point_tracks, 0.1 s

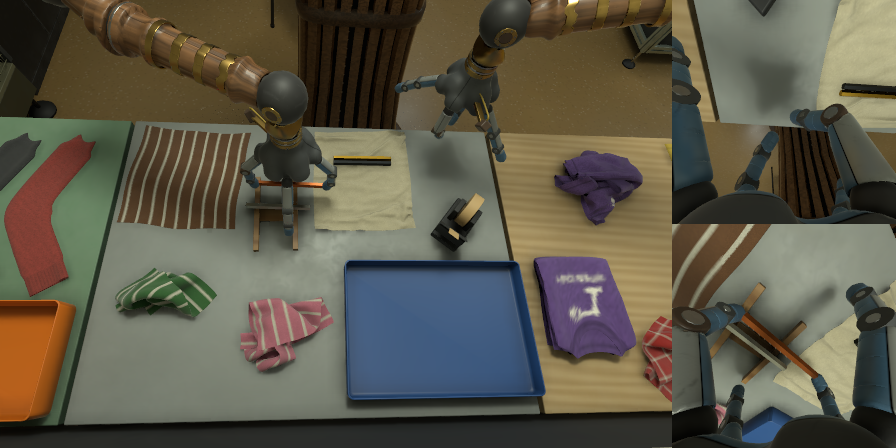R -104 -94 831, -7 38 92, 100 2 6, 144, tips 0 -83 179, 116 0 177, 0 81 179, -116 0 177. L 267 -237 866, -7 37 93, -64 69 -32, 32, tips 0 26 179, 146 0 157, 0 -26 179, -146 0 157. Base. Camera 800, 7 -37 -93
0: (287.2, 153.9, 0.721)
1: (254.4, 181.5, 0.826)
2: (325.5, 183.7, 0.836)
3: (0.000, -0.083, 0.179)
4: (0.116, 0.000, 0.177)
5: (0.000, 0.081, 0.179)
6: (-0.116, 0.000, 0.177)
10: (465.2, 89.5, 0.755)
11: (439.4, 131.5, 0.858)
12: (450.9, 118.6, 0.874)
13: (0.000, 0.026, 0.179)
14: (0.146, 0.000, 0.157)
15: (0.000, -0.026, 0.179)
16: (-0.146, 0.000, 0.157)
base: (0.000, 0.000, 0.000)

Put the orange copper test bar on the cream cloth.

0: (304.1, 145.2, 0.728)
1: (272.7, 173.9, 0.835)
2: (336.5, 175.6, 0.844)
3: (0.000, -0.069, 0.179)
5: (0.000, 0.060, 0.178)
10: (465.3, 89.5, 0.755)
11: (439.4, 131.5, 0.858)
12: (451.0, 118.6, 0.874)
15: (0.000, -0.025, 0.179)
